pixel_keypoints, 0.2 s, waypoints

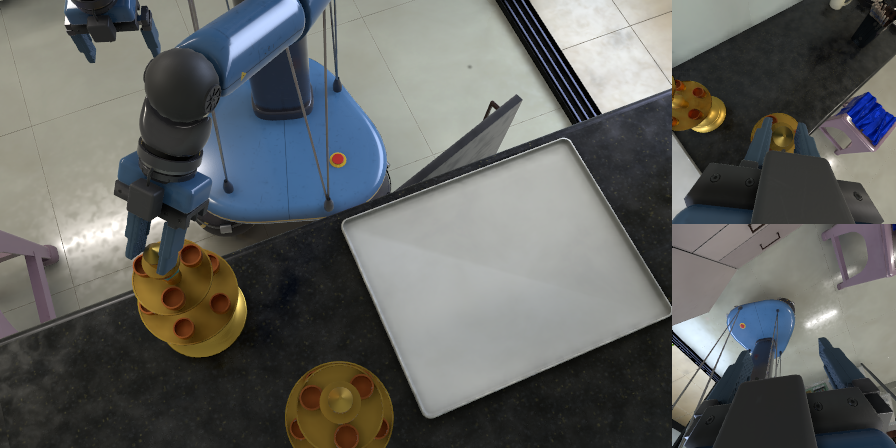R -345 -282 1043, 0 37 93, -100 7 -3, 94. L -224 36 780, -29 81 52, -89 -42 16, 34. Base. Camera 1062, 0 -37 -93

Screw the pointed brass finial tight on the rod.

R263163500 L324423492297532501335557502 B500500500
